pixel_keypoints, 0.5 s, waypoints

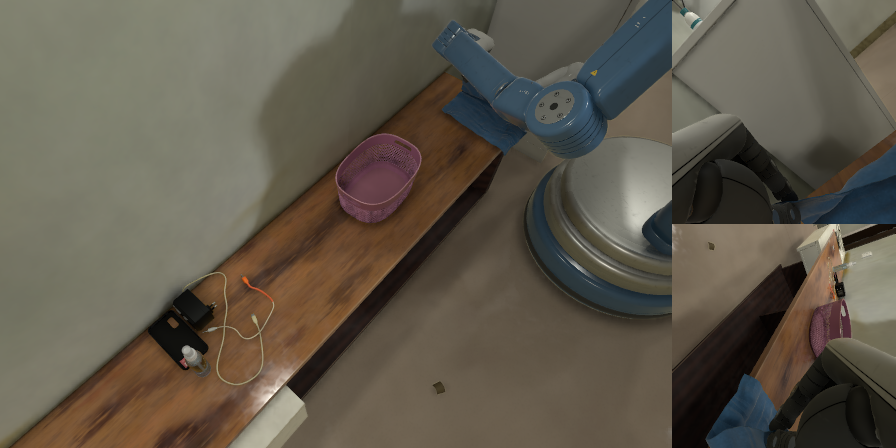R 553 -317 1333, -32 6 95, -75 60 -29, 0, tips 19 53 177, 25 69 177, 9 64 89, -15 62 79, -31 59 72. L 414 -461 1419, 8 33 94, -64 74 -21, 0, tips 20 -55 177, 25 -74 179, 9 -64 89, -14 -61 80, -31 -60 72. Camera 1038, -1 -55 -84

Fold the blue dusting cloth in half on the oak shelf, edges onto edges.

R710339506682354506678359507t504528490i503476489m500500500r500500500l501500501 L629265507623299509627291507t504473490i503528488m500500500r500500500l501500500
